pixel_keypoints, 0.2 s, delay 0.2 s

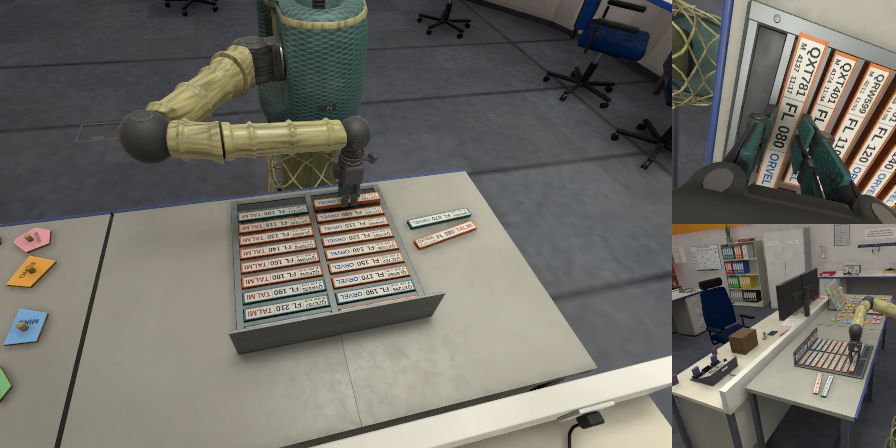R 36 -84 1072, -5 64 77, 22 76 -61, 29. Base. Camera 817, 5 -64 -77

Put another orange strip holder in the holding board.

R514419512509456508512469514 B500500500
